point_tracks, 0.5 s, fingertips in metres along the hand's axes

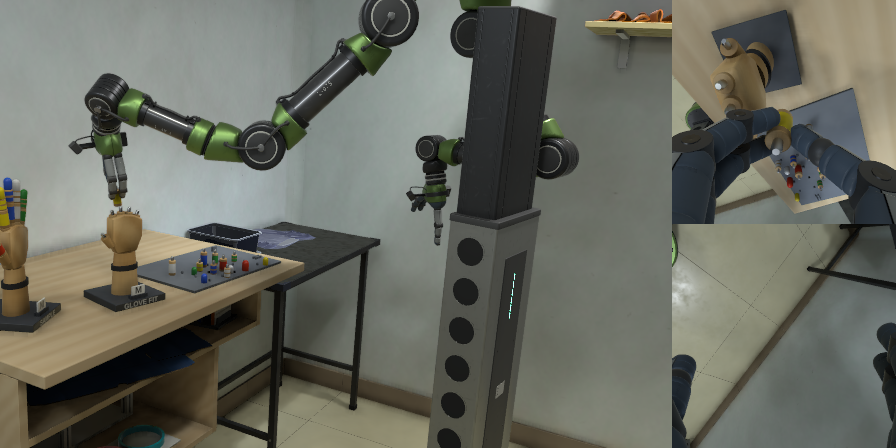R 270 -2 1990, -10 73 67, -31 -66 68, 126, tips 0 -75 146, 12 74 147, -12 74 147. L -512 -77 1560, 5 95 31, -51 -24 83, 7, tips 0 12 144, 12 -11 146, -12 -13 146. Base. Camera 552, 7 -97 -22
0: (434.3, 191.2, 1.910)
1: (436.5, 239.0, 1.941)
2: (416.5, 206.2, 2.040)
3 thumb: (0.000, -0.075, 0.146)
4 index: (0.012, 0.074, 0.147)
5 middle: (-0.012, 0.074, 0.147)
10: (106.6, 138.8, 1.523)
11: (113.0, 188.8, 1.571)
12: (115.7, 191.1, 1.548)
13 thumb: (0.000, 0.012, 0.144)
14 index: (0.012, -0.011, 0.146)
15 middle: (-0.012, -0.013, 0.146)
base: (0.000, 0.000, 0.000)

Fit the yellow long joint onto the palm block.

0: (434.2, 191.1, 1.909)
1: (436.4, 238.9, 1.940)
2: (416.4, 206.2, 2.039)
10: (95.3, 133.6, 1.458)
11: (105.0, 185.8, 1.505)
12: (106.9, 187.6, 1.488)
13 thumb: (0.000, 0.000, 0.139)
14 index: (0.012, -0.001, 0.143)
15 middle: (-0.012, -0.001, 0.142)
